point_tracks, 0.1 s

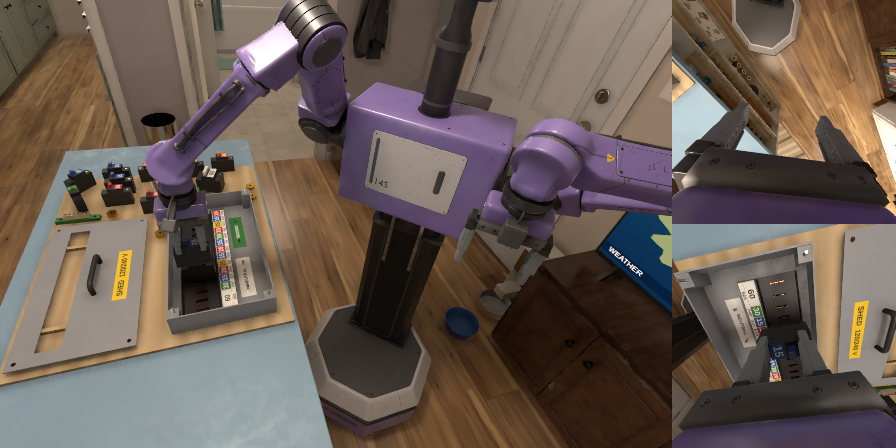R -319 45 790, -9 75 65, -94 14 -30, 39. L 263 66 611, -9 75 66, 89 35 -27, 94. Base. Camera 1562, 9 -75 -66
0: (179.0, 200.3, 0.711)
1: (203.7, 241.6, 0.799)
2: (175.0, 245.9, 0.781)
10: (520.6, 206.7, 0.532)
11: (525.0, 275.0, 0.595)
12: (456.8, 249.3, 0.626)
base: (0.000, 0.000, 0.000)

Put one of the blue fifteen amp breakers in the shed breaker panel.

0: (181.2, 210.8, 0.725)
1: (203.0, 250.5, 0.811)
2: (179.6, 254.2, 0.796)
10: (520.5, 206.9, 0.532)
11: (525.0, 275.1, 0.595)
12: (456.7, 249.4, 0.626)
